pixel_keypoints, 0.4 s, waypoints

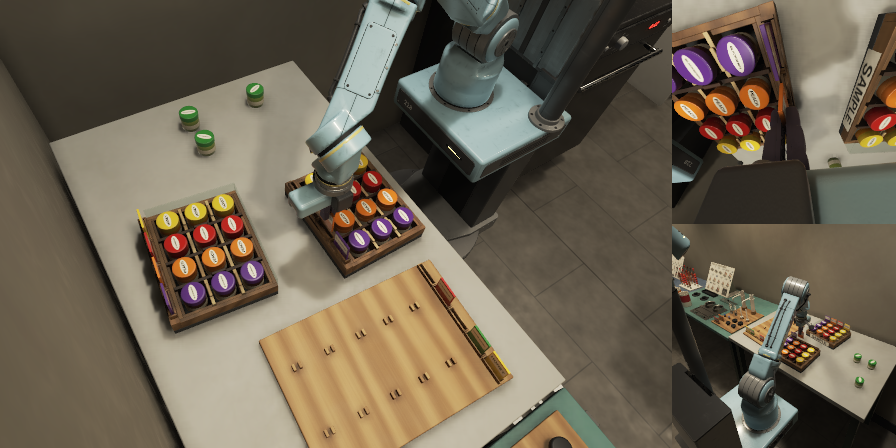R -14 -23 904, -9 55 83, -84 41 -36, 3. Base. Camera 861, 9 -54 -84

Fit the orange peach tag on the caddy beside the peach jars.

R497427518495483515488489517 B500500500
